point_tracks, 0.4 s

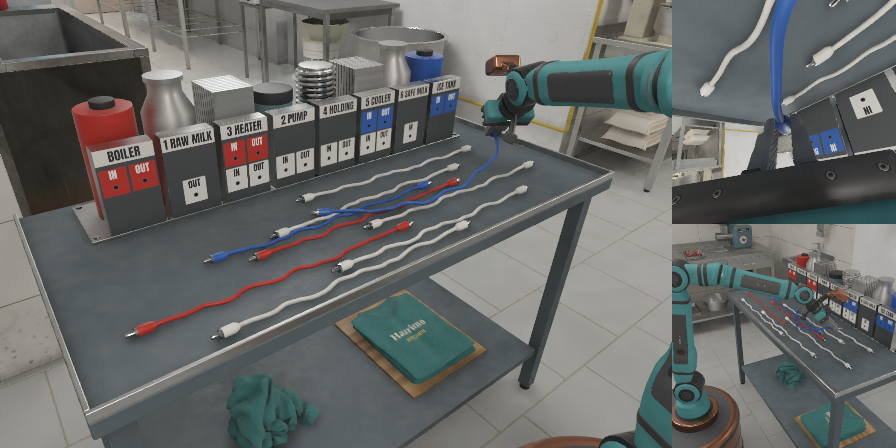R 404 -240 1277, -5 26 96, -100 2 -6, 16. Camera 568, 2 -86 -51
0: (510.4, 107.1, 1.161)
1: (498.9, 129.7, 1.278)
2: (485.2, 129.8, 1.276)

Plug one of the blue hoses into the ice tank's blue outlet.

0: (508.1, 90.7, 1.264)
1: (483.8, 113.0, 1.377)
2: (478.0, 113.9, 1.370)
